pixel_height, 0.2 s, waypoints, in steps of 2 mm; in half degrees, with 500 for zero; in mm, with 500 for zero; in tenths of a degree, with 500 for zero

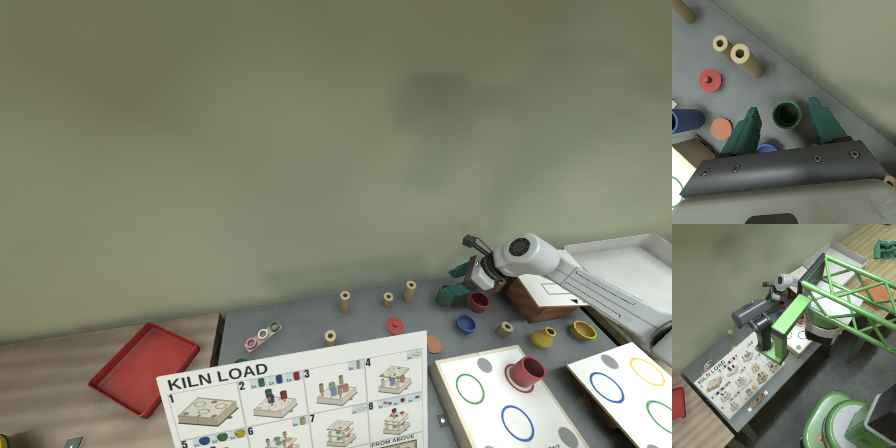R 341 617 432, -43 86 26, 52 1 85, 65. Base. Camera 1483, 0 67 75, 100 0 0

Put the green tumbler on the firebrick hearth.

R451282432 B500500500
